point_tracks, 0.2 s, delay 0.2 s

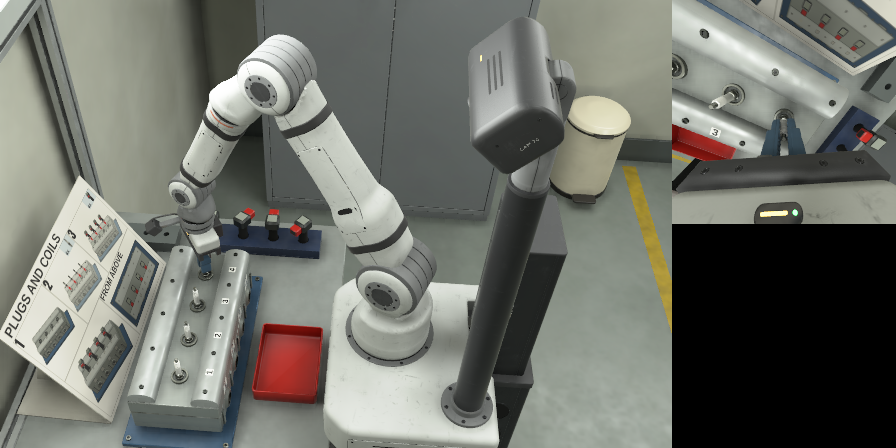R -277 84 1580, -2 70 72, -48 -64 61, 9. Base. Camera 1341, 2 -70 -71
0: (196.9, 222.9, 1.494)
1: (205.7, 267.4, 1.571)
2: (200.6, 258.2, 1.589)
base: (0.000, 0.000, 0.000)

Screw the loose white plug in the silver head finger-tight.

0: (196.9, 223.1, 1.494)
1: (199.4, 270.6, 1.565)
2: (206.8, 255.2, 1.595)
